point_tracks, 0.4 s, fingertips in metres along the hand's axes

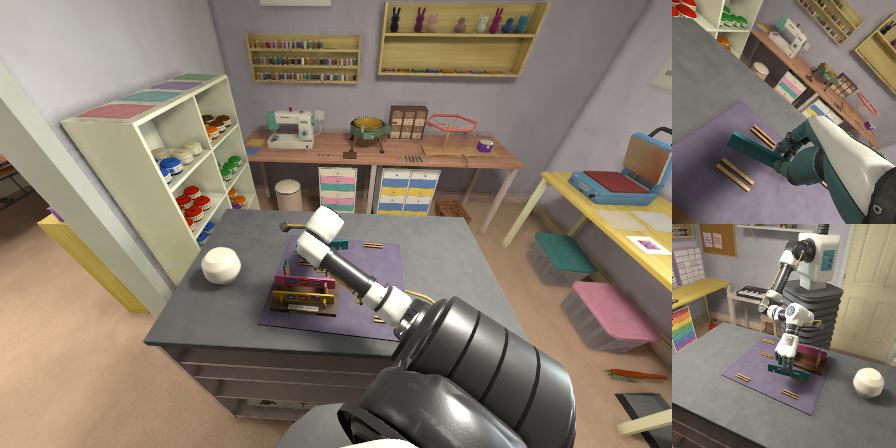R -45 62 807, -1 70 71, -2 -71 70, 0, tips 15 39 124, 24 53 126, 5 54 125, -10 41 58, -21 40 53. Base. Head -49 41. Camera 655, 0 -76 -66
0: (319.9, 215.4, 0.721)
1: (321.0, 244.4, 0.800)
2: (321.1, 239.7, 0.814)
3 thumb: (0.015, 0.039, 0.124)
4 index: (0.024, 0.053, 0.126)
5 middle: (0.005, 0.054, 0.125)
6 ring: (-0.010, 0.041, 0.058)
7 little: (-0.021, 0.040, 0.053)
base: (0.000, 0.000, 0.000)
head: (-0.858, 0.718)

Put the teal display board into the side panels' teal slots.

0: (320.2, 215.3, 0.721)
1: (321.3, 244.4, 0.800)
2: (321.4, 239.6, 0.814)
3 thumb: (0.018, 0.061, 0.115)
4 index: (0.020, 0.041, 0.120)
5 middle: (0.005, 0.044, 0.119)
6 ring: (-0.010, 0.043, 0.056)
7 little: (-0.021, 0.041, 0.051)
base: (0.001, -0.002, 0.077)
head: (-0.857, 0.719)
